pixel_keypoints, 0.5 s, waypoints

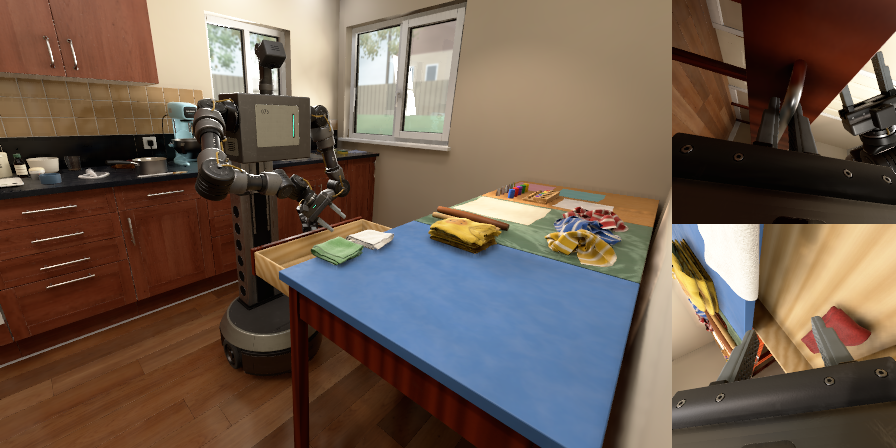R 3 -7 1217, 76 63 16, -65 71 28, 62. L -88 58 1382, 25 41 -88, 9 -91 -40, 12. Base. Camera 1266, 2 -94 -33

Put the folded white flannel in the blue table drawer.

R484480530511492470504517485 L474501499479515502479521498
